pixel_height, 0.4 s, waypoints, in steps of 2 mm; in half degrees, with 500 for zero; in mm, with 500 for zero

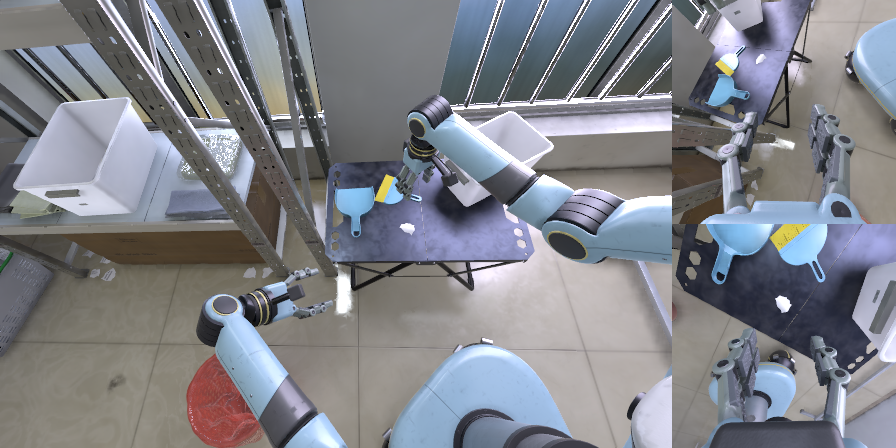R 140 690 472, 0 100 0, 84 0 55, 60. L -102 678 204, 62 66 42, 28 30 -91, 60. Camera 1287, -8 88 47, 100 9 0

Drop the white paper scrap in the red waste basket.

R410204250500500500500 L323299255500500500500
